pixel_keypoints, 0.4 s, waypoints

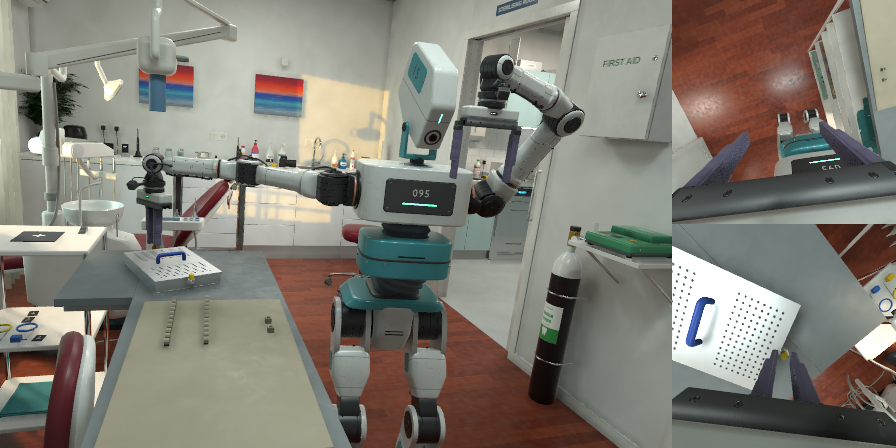R -605 56 1520, -9 97 22, -81 -20 55, 22. L 362 -121 1149, -9 97 21, -99 -6 -12, 128. Base. Camera 497, 9 -97 -21

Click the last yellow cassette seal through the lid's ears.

R329441486334499480322493491 L650354500 B500500500
